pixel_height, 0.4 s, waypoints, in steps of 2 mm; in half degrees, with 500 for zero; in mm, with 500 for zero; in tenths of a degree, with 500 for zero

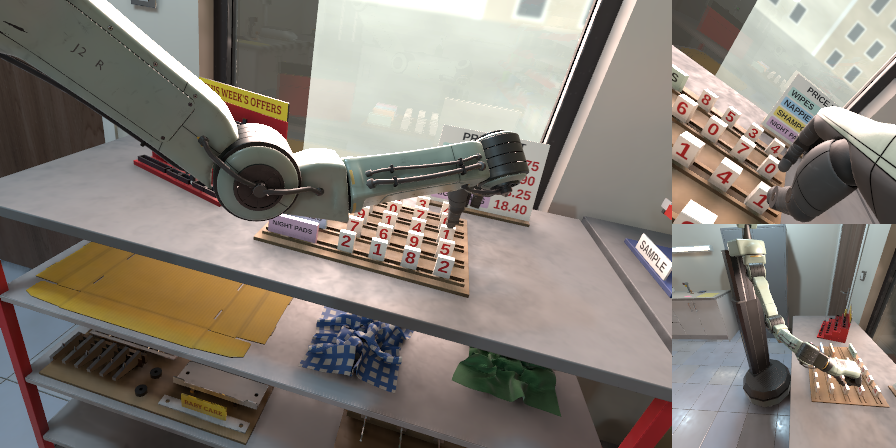R 289 332 750, 8 94 33, 26 -34 91, 12, tips 19 35 149, 20 78 150, 8 53 89, -13 48 79. Base. Camera 1269, 6 46 89, 99 -14 0

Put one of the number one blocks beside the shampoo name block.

R449223456500500500501t500500500i500500500m500500500r500500500 B500500500
